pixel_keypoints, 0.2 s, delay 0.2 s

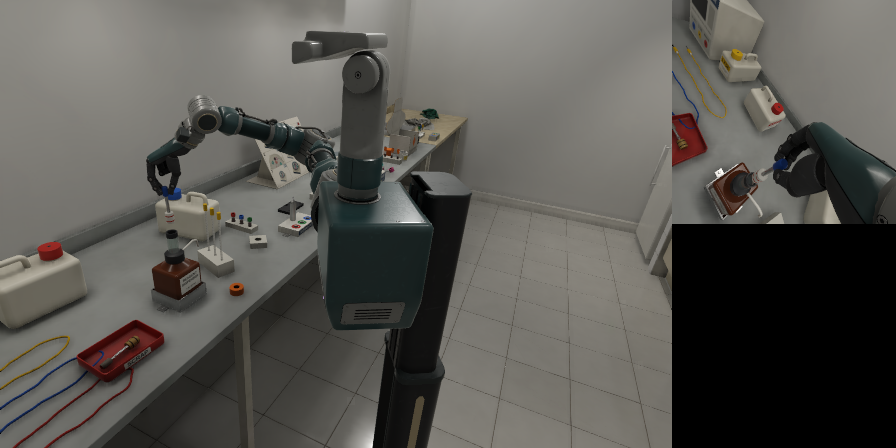R -434 -89 1070, -8 90 44, -100 -7 -2, 6, tips 15 37 124, 24 60 125, 6 56 125, -10 43 56, -22 42 51. Base. Camera 745, 5 -90 -43

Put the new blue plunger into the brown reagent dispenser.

R330389511337458510330456510t501510497i498492498m500498499r500500500l500500500 B500500500
